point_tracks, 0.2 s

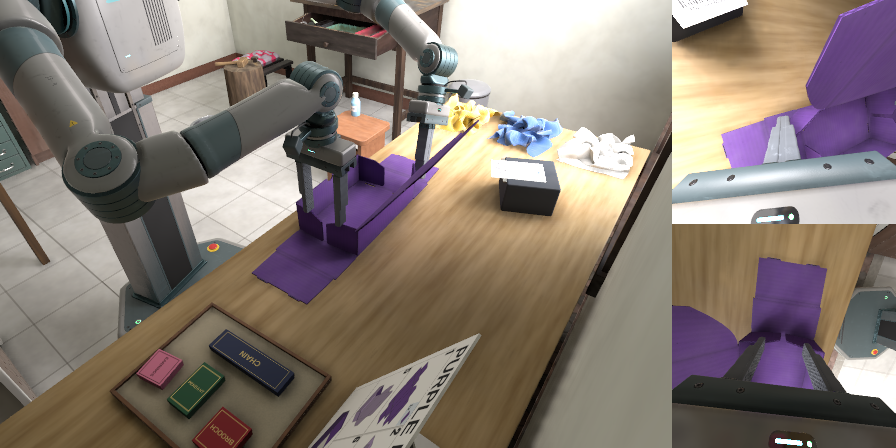R -24 -25 870, 4 77 64, -81 -35 47, 70. L 203 -123 1044, -11 96 25, -60 14 -79, 0. Base. Camera 617, -4 -77 -63
0: (319.7, 159.5, 0.793)
1: (341.2, 218.6, 0.848)
2: (305.9, 203.5, 0.891)
10: (426.7, 121.8, 1.014)
11: (416.9, 172.5, 1.037)
12: (420.5, 172.1, 1.052)
base: (0.000, 0.000, 0.000)

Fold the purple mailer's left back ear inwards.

0: (319.9, 162.7, 0.797)
1: (341.4, 221.4, 0.852)
2: (306.0, 206.1, 0.895)
10: (403.2, 125.8, 1.020)
11: (396.0, 176.5, 1.039)
12: (400.2, 176.0, 1.055)
